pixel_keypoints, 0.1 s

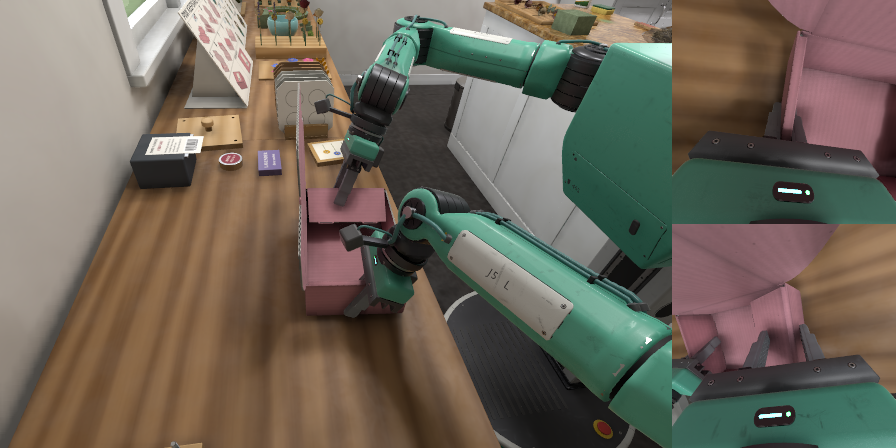R 7 -59 717, -37 86 36, -8 -41 91, 45. L 26 131 588, -49 67 56, -6 -66 75, 9. Base. Camera 1310, 5 -74 -67

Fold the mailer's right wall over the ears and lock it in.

R531390489503477523501453506 L556564521513620514514639521 B500500500
